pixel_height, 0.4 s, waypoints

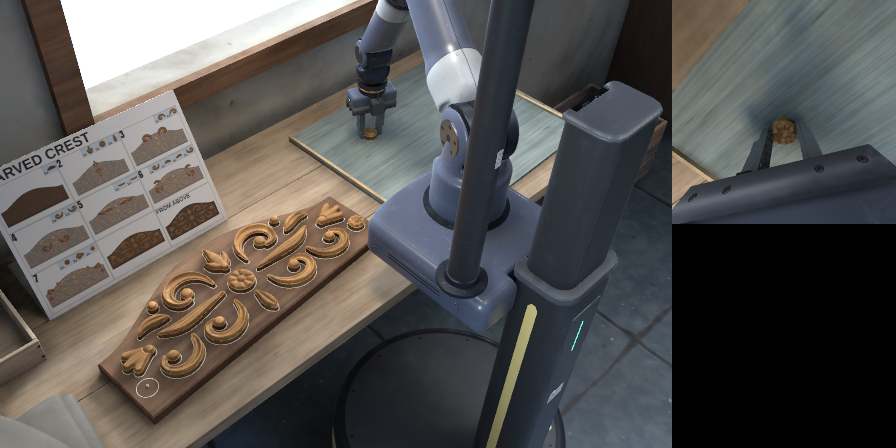R 88 1112 1450, 0 100 0, 94 0 35, 35. Base. Camera 1136, 0 70 71, 100 0 0

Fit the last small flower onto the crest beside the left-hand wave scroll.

R369123046500500499465 B500500500
